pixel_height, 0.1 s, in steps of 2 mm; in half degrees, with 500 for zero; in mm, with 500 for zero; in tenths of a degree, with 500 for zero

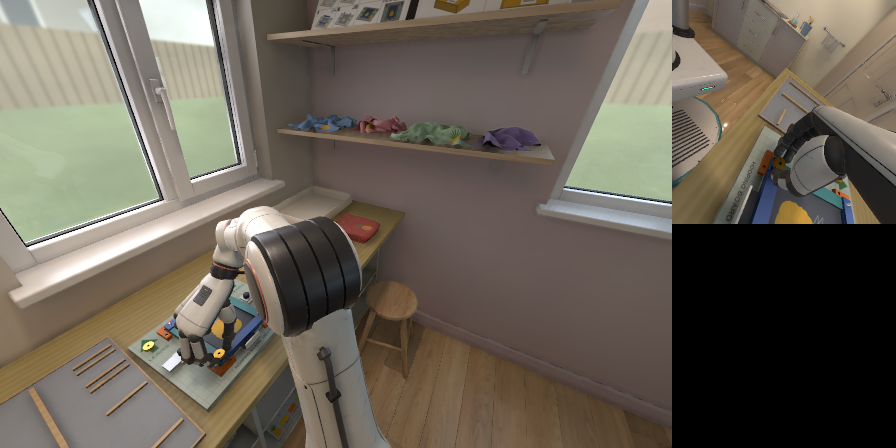R -290 587 406, 0 100 0, -52 0 -85, 20, tips 22 45 177, 34 86 178, 9 86 178, -14 57 94, -31 55 85. Base. Camera 1452, 0 49 87, 100 0 0

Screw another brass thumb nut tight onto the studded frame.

R218350432500504500493t501509496i499499498m499497497r500500496l501501496 B500500500
